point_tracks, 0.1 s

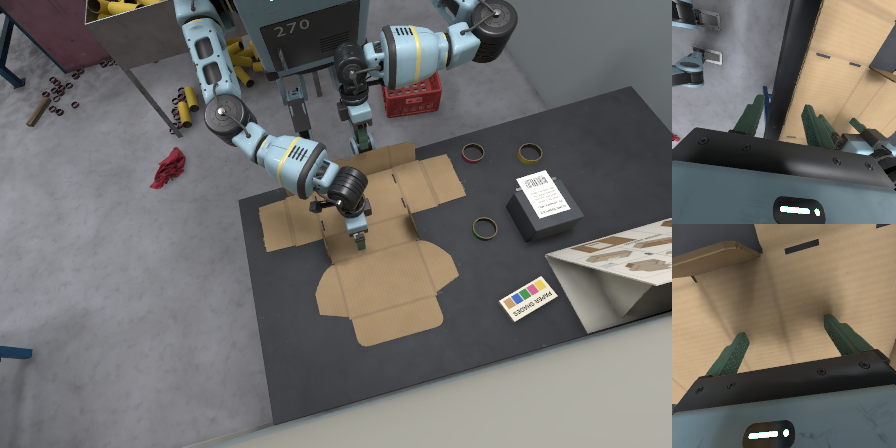R 52 9 961, 13 41 90, -24 -87 43, 105. L 65 -231 959, 16 57 80, 23 77 -59, 53. Base. Camera 1692, -12 -41 -90
0: (350.4, 205.7, 0.853)
1: (360.9, 247.3, 0.934)
2: (348.4, 206.3, 0.988)
10: (354.2, 97.6, 0.862)
11: (363.4, 144.9, 0.937)
12: (356.0, 127.7, 0.981)
base: (0.000, 0.000, 0.000)

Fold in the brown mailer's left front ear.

0: (350.3, 207.2, 0.861)
1: (360.5, 248.3, 0.943)
2: (348.3, 207.3, 0.997)
10: (373.4, 89.8, 0.866)
11: (380.4, 136.9, 0.946)
12: (371.3, 116.6, 0.989)
